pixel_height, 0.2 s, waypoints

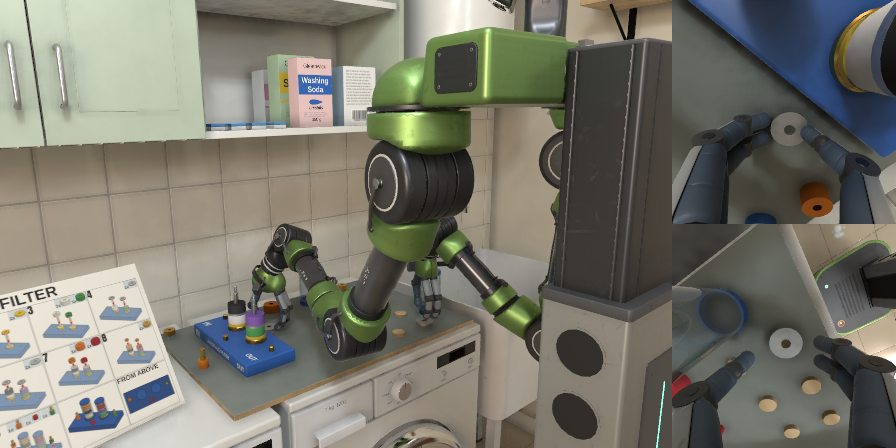R 217 484 1221, 0 100 0, 22 0 -98, 64, tips 0 -41 145, 12 40 147, -12 40 147. L -184 514 1220, -1 100 1, -94 -1 35, 34, tips 0 27 146, 12 -23 147, -12 -24 147. Base. Camera 546, -1 21 98, 100 3 0

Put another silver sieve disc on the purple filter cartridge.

R423306062500500500501t500500500i500500500m500500499 L283327029499511499498t500498500i500500500m500500500 B500500500
